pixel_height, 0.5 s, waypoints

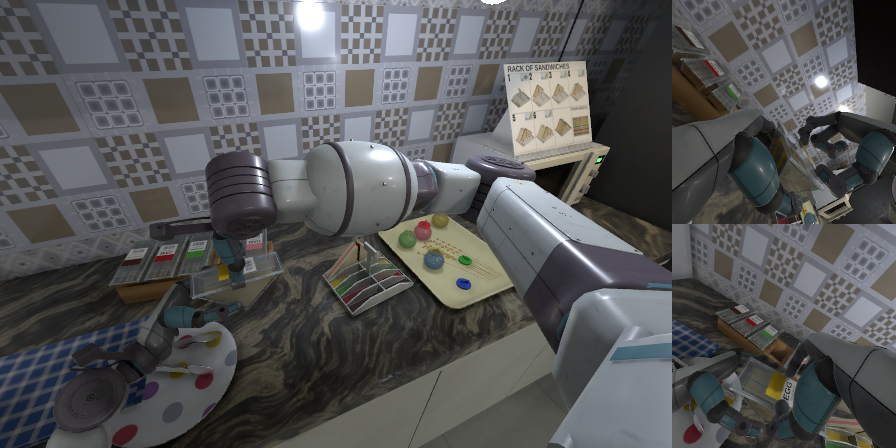R -202 384 395, -8 100 -3, -40 0 92, 26, tips 25 26 134, 26 89 136, 9 56 79. L -218 428 386, 92 -6 39, 39 1 -92, 82, tips 21 -7 153, 29 -109 155, 6 -109 154. Base. Head -34 35. Camera 596, 0 57 82, 100 0 0

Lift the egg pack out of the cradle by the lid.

R234268211500500500484t502522492i503479491m500500500 L230286167500500500483t500491500i500507500m500510500
